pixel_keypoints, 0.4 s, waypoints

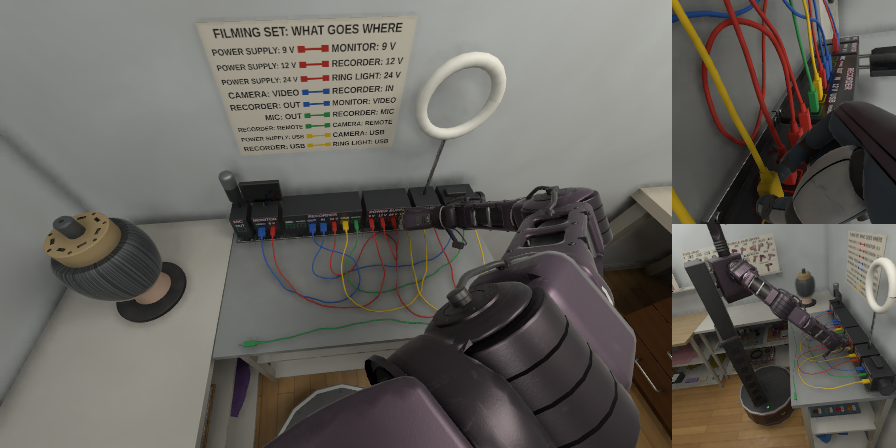R 214 1 813, -10 1 99, -99 9 -10, 5, tips 13 27 104, 13 52 105, 6 38 52, -9 36 47, -18 35 42. Base. Head -35 52. Camera 701, 0 -61 -79

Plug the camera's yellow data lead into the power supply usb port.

R584499499571499498566500500t500512496i502489496m500500500r501499501l500500500 B500499500 E500500
